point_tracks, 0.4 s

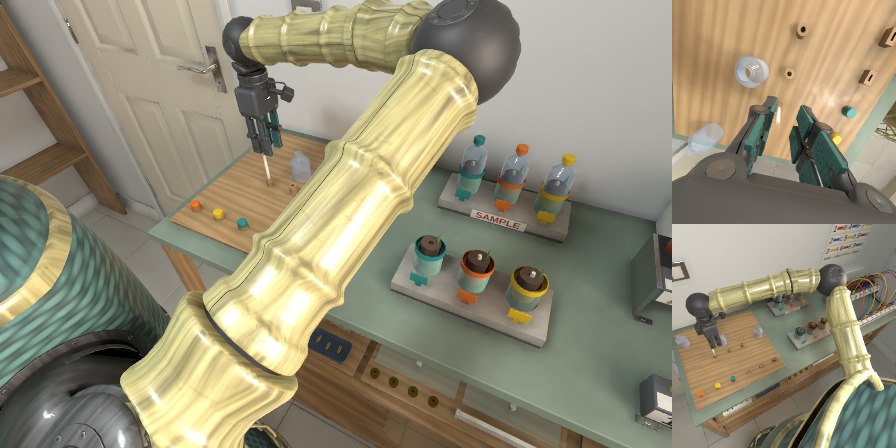R -165 -194 890, 6 72 70, -47 63 -61, 28. Camera 627, -5 -71 -70
0: (255.9, 94.1, 0.806)
1: (272.0, 137.1, 0.905)
2: (260.3, 147.1, 0.875)

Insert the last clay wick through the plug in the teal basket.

0: (253.9, 95.4, 0.814)
1: (270.0, 137.6, 0.912)
2: (258.4, 147.6, 0.883)
